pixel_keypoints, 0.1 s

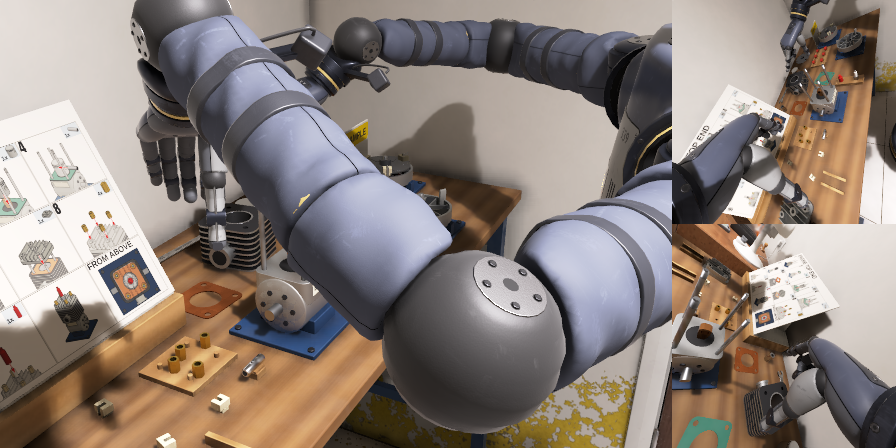R -93 -92 1125, -23 88 42, -83 4 -55, 72, tips 15 -12 123, 15 106 124, 6 44 75, -10 40 66, -21 39 60. L -124 -12 713, 1 90 43, 28 40 -87, 96, tips 15 12 123, 21 -106 124, 4 -106 125, -13 -107 122, -28 -104 102. Base. Camera 1380, -1 -91 -42

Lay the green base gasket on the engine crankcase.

R459323521480429516429439526t500500500i500500500m500499501r500500500l500500500 L361299500
